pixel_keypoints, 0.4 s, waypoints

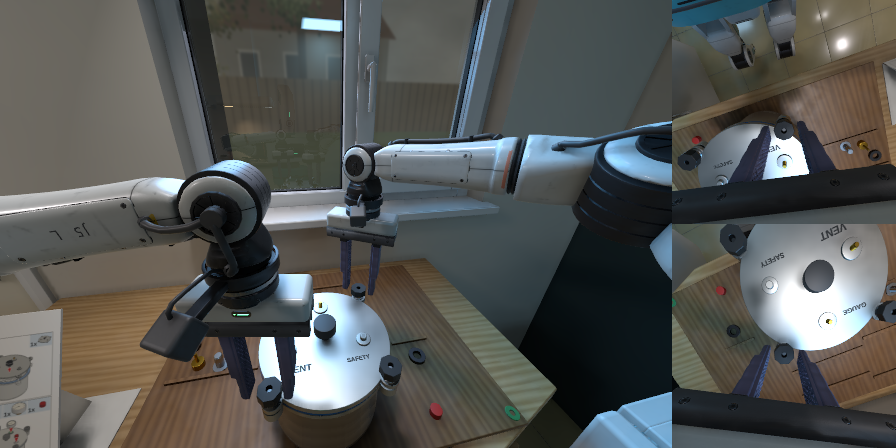R 50 131 487, 0 91 41, -94 -15 32, 44. L -91 215 300, 0 91 41, -100 0 0, 44. Base. Camera 514, 0 -91 -41

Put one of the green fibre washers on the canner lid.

R527484455537568466511561453 L408602541400720486445698548 B500500500
